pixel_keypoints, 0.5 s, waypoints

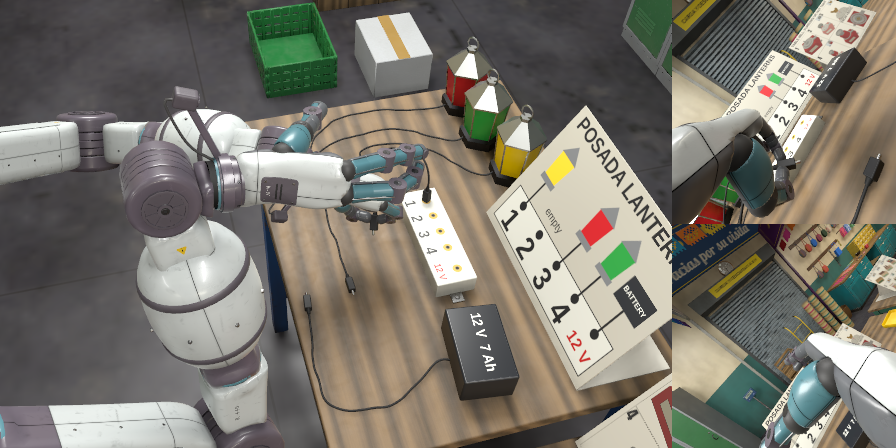R 34 -106 891, 58 -47 66, 81 45 -38, 119, tips 21 -14 152, 30 130 154, 6 130 154. L 78 -10 1408, 31 40 86, -94 1 34, 1, tips 24 -41 132, 27 -70 136, 9 -56 79. Base. Camera 1164, 1 -64 -76

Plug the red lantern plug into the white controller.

R467431500481333500575403500t500500500i500500500m500500500 L565471503592469500599472500t502487495i502513493m500500500 B500500500
